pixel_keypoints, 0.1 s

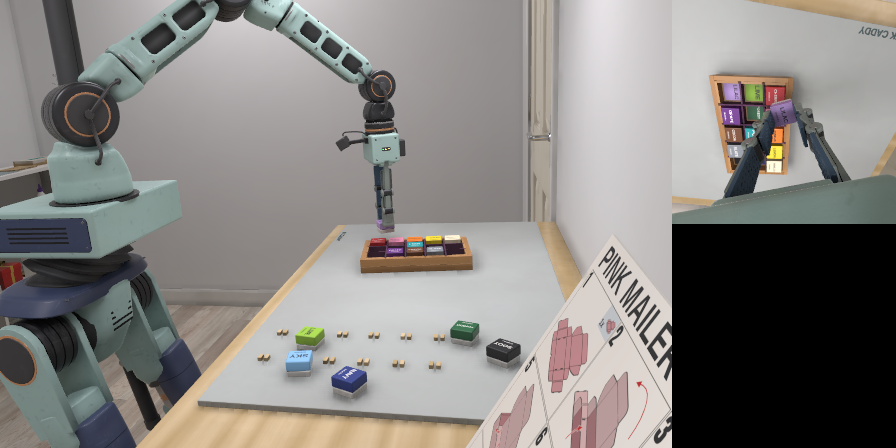R 110 -21 1283, 9 97 25, -17 -23 96, 33. Base. Camera 401, -8 -97 -24

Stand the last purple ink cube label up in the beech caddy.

R538413456542501458541493455 B500500500
